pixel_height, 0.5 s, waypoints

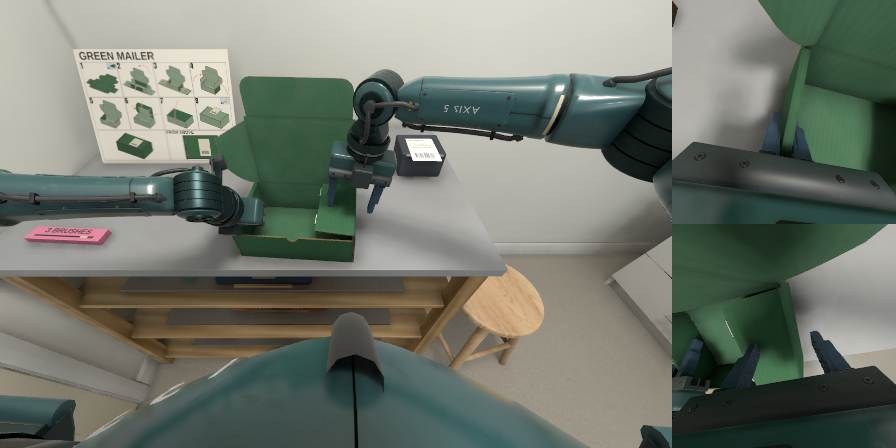R 31 342 377, -15 99 3, 99 15 -7, 72. L -192 406 391, 3 82 57, 100 0 -5, 10. Base. Head 3 47. Camera 436, 0 73 68, 100 0 0

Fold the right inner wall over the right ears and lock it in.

R347212069538503482472 L251220026502499501499 B500500500
